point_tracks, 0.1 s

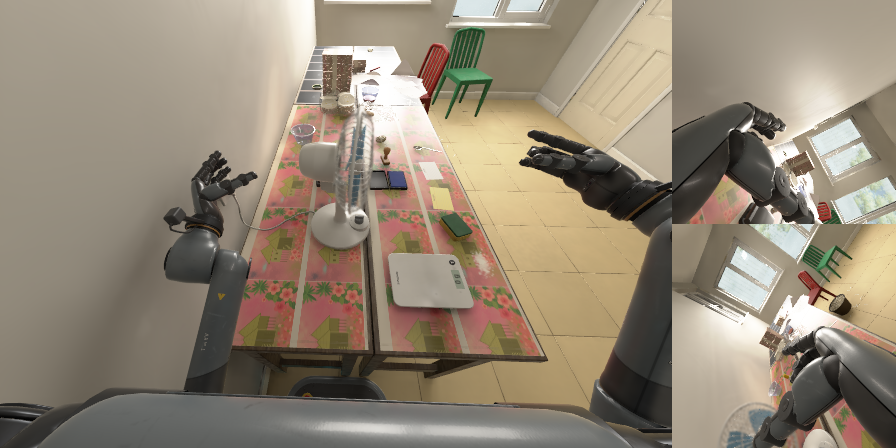R 362 -135 406, -87 -41 28, 47 -53 71, 81, tips 17 -13 122, 29 106 124, 6 64 111, -14 65 115. L -228 -126 502, 59 -72 37, 80 43 -42, 96, tips 17 13 122, 29 -106 124, 6 -107 125, -18 -107 121. Camera 1380, 0 -63 -77
0: (615.7, 171.3, 0.372)
1: (539.8, 157.3, 0.370)
2: (531.0, 141.0, 0.441)
3: (0.017, -0.013, 0.122)
4: (0.029, 0.106, 0.124)
5: (0.006, 0.064, 0.111)
6: (-0.014, 0.065, 0.115)
10: (188.8, 203.6, 0.458)
11: (249.5, 175.5, 0.477)
12: (218.2, 158.7, 0.527)
13: (0.017, 0.013, 0.122)
14: (0.029, -0.106, 0.124)
15: (0.006, -0.107, 0.125)
16: (-0.018, -0.107, 0.121)

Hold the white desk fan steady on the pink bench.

0: (615.8, 171.3, 0.372)
1: (539.3, 156.4, 0.374)
2: (531.4, 141.7, 0.438)
4: (0.029, 0.105, 0.123)
5: (0.006, 0.043, 0.080)
6: (-0.013, 0.040, 0.068)
10: (188.8, 203.6, 0.458)
11: (249.5, 175.5, 0.477)
12: (218.2, 158.7, 0.526)
